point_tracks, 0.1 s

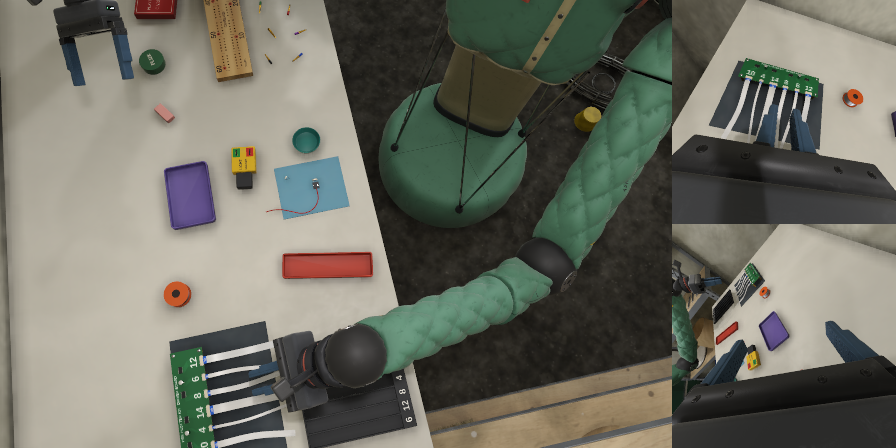R -426 -270 918, 11 95 29, -92 -1 40, 110. L -127 262 836, -75 36 56, -25 -93 26, 18. Camera 1000, 0 -27 -96
0: (83.8, 3.9, 0.883)
1: (127.8, 71.0, 0.892)
2: (75.5, 78.5, 0.944)
10: (310.5, 366.4, 0.769)
11: (256.0, 369.1, 0.841)
12: (260.8, 392.5, 0.831)

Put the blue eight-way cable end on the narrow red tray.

0: (84.1, 3.9, 0.883)
1: (128.0, 71.0, 0.892)
2: (75.6, 78.5, 0.944)
10: (284.9, 372.6, 0.790)
11: (234.5, 373.6, 0.864)
12: (238.5, 396.6, 0.854)
